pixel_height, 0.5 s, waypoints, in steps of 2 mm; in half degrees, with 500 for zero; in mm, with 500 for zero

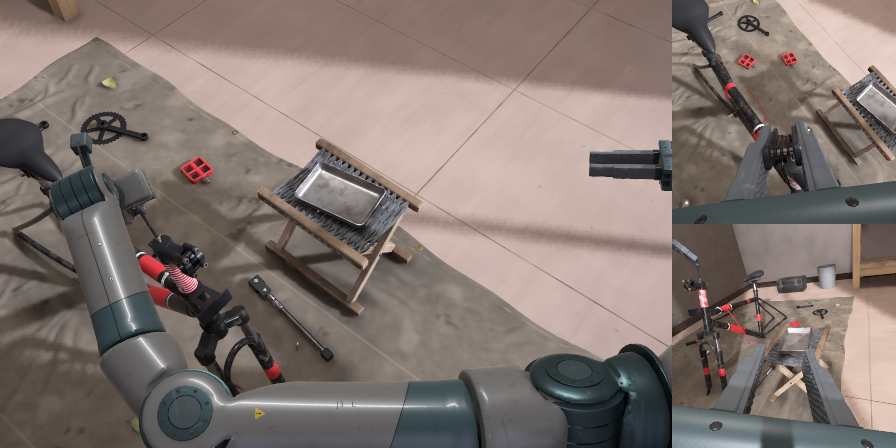R 534 1010 877, -94 26 23, 31 33 89, 45. L -349 900 689, -8 80 59, 90 -19 38, 28. Camera 1596, 1 81 58, 100 -1 0

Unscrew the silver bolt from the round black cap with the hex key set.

R594163293500500500500 L132201348479430512472
